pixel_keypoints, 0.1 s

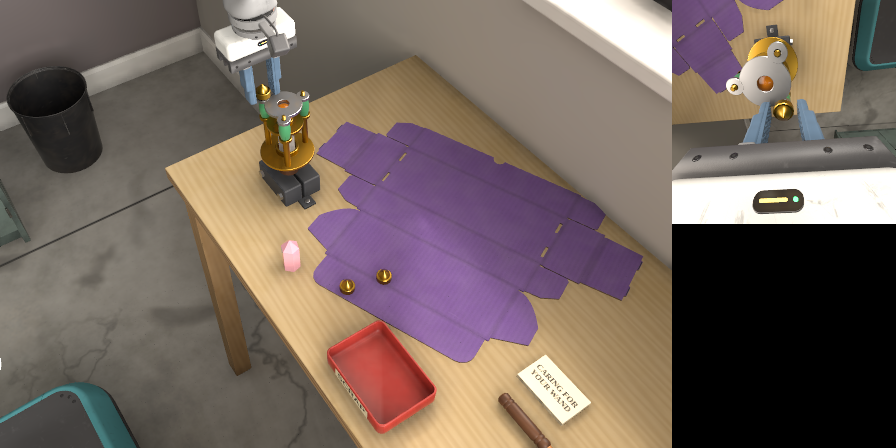R -116 -211 1094, 1 62 79, -84 44 -33, 31. Camera 926, -1 -62 -78

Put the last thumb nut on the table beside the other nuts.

R418204500437296495415303505
